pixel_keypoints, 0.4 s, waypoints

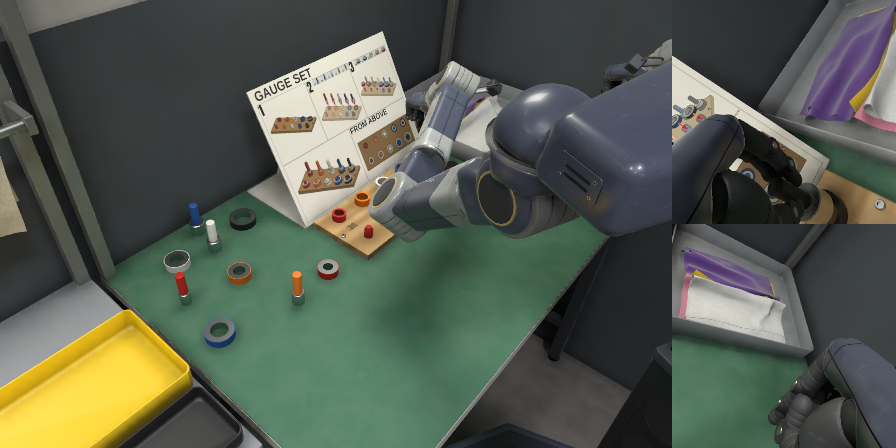R 572 -238 1155, -3 70 71, -31 -68 66, 0, tips 21 44 80, 17 48 124, 6 43 74, -10 40 66, -22 39 60. L 211 -214 1277, -4 67 74, 23 73 -64, 8, tips 15 -35 124, 24 -57 125, 7 -59 126, -10 -43 56, -22 -42 51. Base. Camera 1602, 0 -76 -65

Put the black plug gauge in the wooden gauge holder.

R792253500771335500765327500t500500501i500500500m500500500r500500500l499500501 L598299501590367503587359499t502482494i498510496m499508495r500500500l501501500 B500500500
